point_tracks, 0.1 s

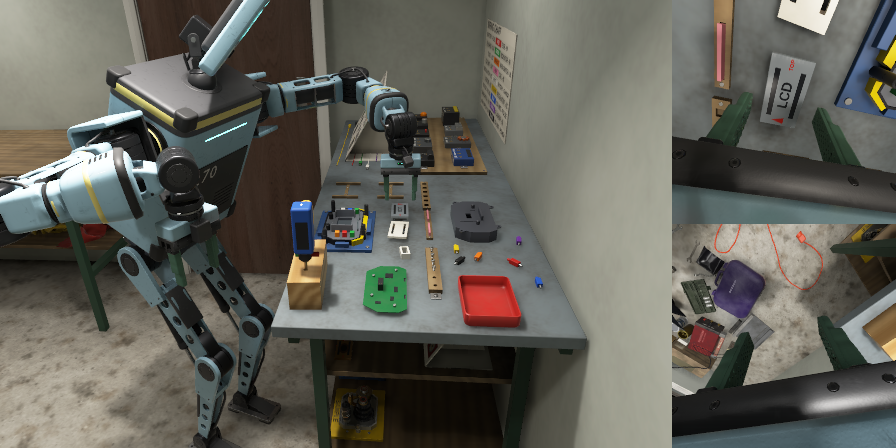R -269 90 983, 5 89 44, 59 -39 71, 70. L 188 -83 1471, 5 89 44, -99 -1 12, 66. Base. Camera 650, -4 -89 -44
0: (185.7, 213.4, 0.930)
1: (178.2, 279.7, 0.951)
2: (214.4, 258.9, 1.015)
10: (399.7, 155.3, 1.418)
11: (384.6, 194.5, 1.476)
12: (414.2, 194.6, 1.466)
base: (0.000, 0.000, 0.000)

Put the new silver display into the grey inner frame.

0: (185.7, 213.2, 0.930)
1: (178.2, 279.5, 0.951)
2: (214.4, 258.7, 1.015)
10: (399.3, 157.1, 1.420)
11: (384.2, 196.2, 1.479)
12: (413.8, 196.3, 1.468)
